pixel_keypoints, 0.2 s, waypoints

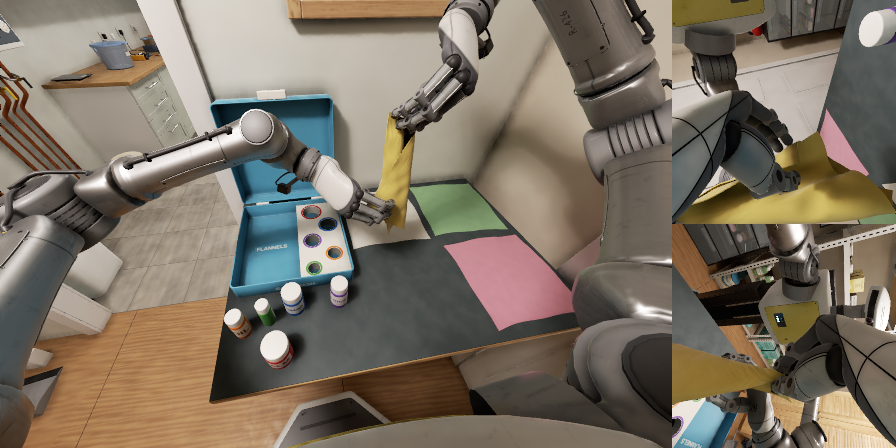R 118 -166 368, -64 58 50, 11 72 -68, 0, tips 17 44 135, 26 54 135, 7 55 137, -11 51 131. L 86 -39 471, 83 11 55, -34 -68 65, 34, tips 14 -25 134, 24 -74 135, 7 -74 135, -11 -74 131. Base. Head -12 46. Camera 542, 0 -69 -72

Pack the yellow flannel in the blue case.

R640243500t502525490i496489495m499490495r500501501 L491456500535461495544481505t501498500i500505500m500505500r500505500 B500500500
